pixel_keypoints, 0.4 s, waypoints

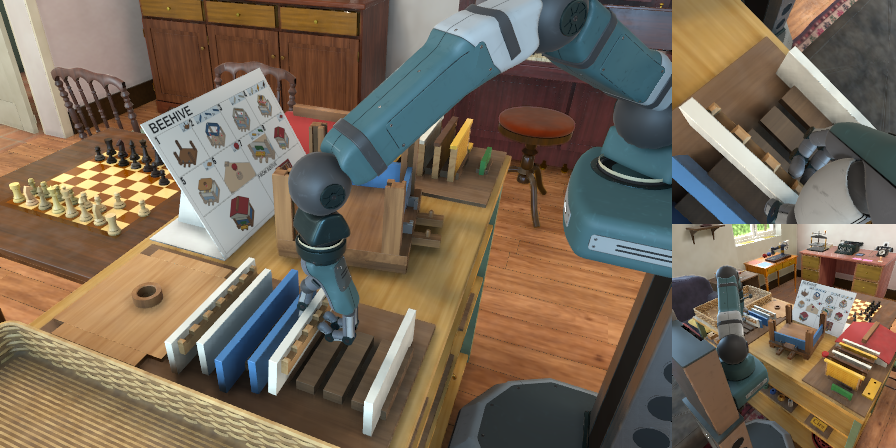R -44 136 768, -55 55 62, 74 67 5, 13, tips 16 45 121, 23 71 95, 5 74 100. Base. Camera 611, 0 -85 -53

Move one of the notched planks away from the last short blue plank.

R540560460485618465495631464t501510495i500497500m500498500 B500500500
